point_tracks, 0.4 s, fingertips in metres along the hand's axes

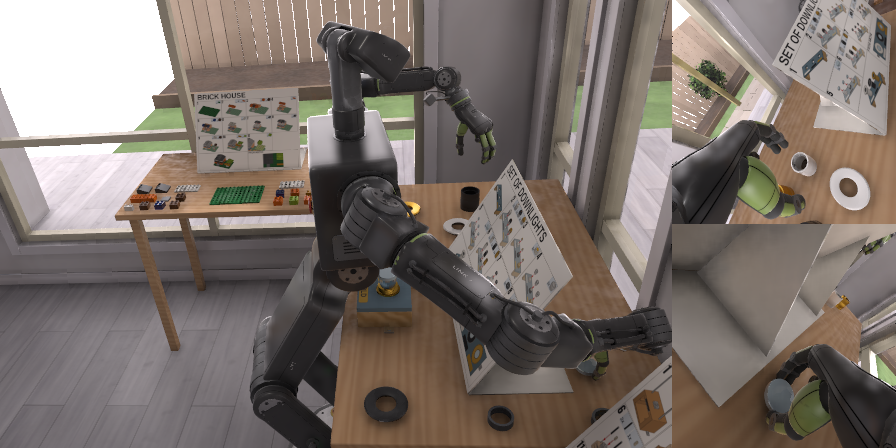R 529 294 1193, 8 82 56, -28 -52 81, 42, tips 15 16 124, 24 73 125, 6 73 125, -10 40 66, -22 39 59. L 384 -194 1581, 8 85 52, -68 -33 65, 65, tips 15 -6 124, 23 -87 125, 7 -87 125, -10 -40 65, -22 -39 59. Base. Camera 1752, -8 -85 -52
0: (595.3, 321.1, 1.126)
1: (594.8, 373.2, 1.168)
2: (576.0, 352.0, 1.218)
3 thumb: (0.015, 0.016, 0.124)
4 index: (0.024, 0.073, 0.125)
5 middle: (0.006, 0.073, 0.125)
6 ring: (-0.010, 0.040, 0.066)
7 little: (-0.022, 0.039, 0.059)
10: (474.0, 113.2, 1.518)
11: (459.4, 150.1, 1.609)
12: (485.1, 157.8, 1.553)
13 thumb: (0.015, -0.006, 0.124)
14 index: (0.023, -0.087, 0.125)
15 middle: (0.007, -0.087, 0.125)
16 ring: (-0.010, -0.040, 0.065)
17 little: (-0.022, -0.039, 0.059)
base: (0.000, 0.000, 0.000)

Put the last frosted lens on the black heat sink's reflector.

0: (596.1, 316.7, 1.120)
1: (593.0, 366.3, 1.168)
2: (579.1, 350.8, 1.205)
3 thumb: (0.016, 0.031, 0.122)
4 index: (0.023, 0.067, 0.124)
5 middle: (0.006, 0.067, 0.123)
6 ring: (-0.010, 0.040, 0.061)
7 little: (-0.020, 0.040, 0.055)
10: (474.0, 113.2, 1.518)
11: (459.4, 150.0, 1.609)
12: (485.2, 157.9, 1.553)
15 middle: (0.007, -0.088, 0.125)
17 little: (-0.021, -0.039, 0.059)
